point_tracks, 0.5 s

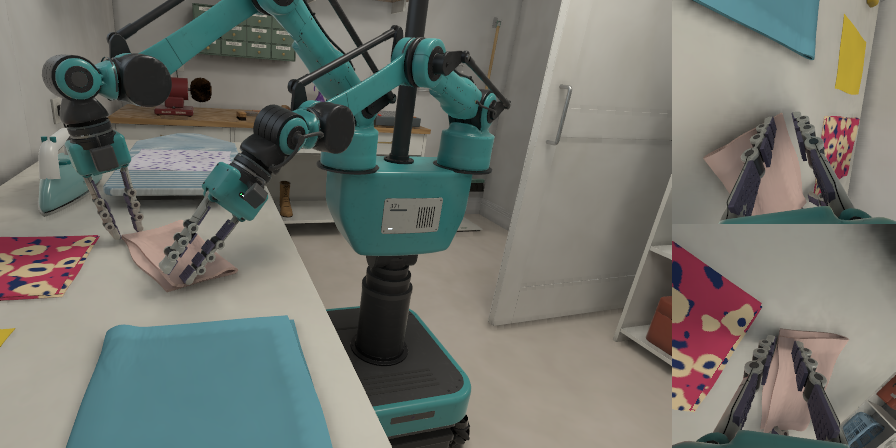R -383 0 781, 9 88 47, 78 -35 52, 26. L -230 62 643, -56 82 -13, -54 -48 -69, 26. Camera 1136, 8 -93 -35
0: (101.1, 160.4, 0.725)
1: (110.3, 227.6, 0.769)
2: (136.7, 218.6, 0.793)
10: (228.6, 199.2, 0.658)
11: (168.2, 257.7, 0.627)
12: (192.8, 270.6, 0.659)

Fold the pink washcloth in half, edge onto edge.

0: (98.2, 132.4, 0.717)
1: (103.3, 202.4, 0.760)
2: (136.8, 195.7, 0.776)
10: (232.4, 167.5, 0.623)
11: (169.5, 228.4, 0.591)
12: (195.3, 243.3, 0.624)
